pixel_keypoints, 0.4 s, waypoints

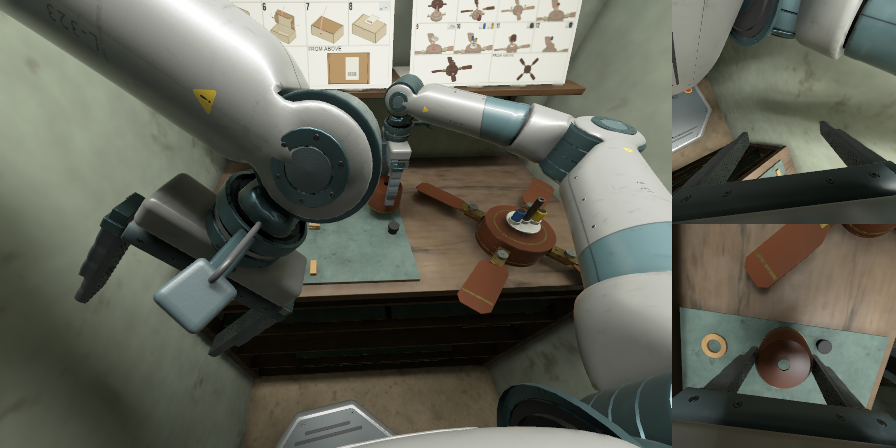R 147 -101 718, 0 68 73, 4 73 -68, 94. L -188 102 266, -70 57 43, -71 -58 -39, 128. Base. Camera 554, 0 -68 -73

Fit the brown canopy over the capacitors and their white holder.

R628331292597389323621424315 L381557498 B500500500
